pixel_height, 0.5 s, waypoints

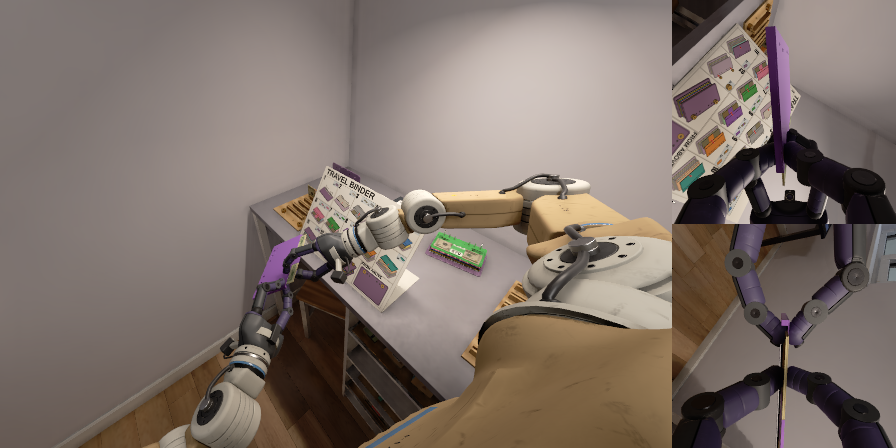R -101 436 368, -86 51 -4, -52 -85 7, 0, tips 0 -6 145, 0 6 146. L -114 439 331, 14 8 99, -51 -85 14, 0, tips 0 5 145, 0 -7 146. Base. Head -40 39. Camera 668, 0 63 77, 100 0 0

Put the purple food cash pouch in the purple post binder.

R289270232500500500501t500529480i500459467 L281285229500500500500t500504500i500497500 B500500500 E501500
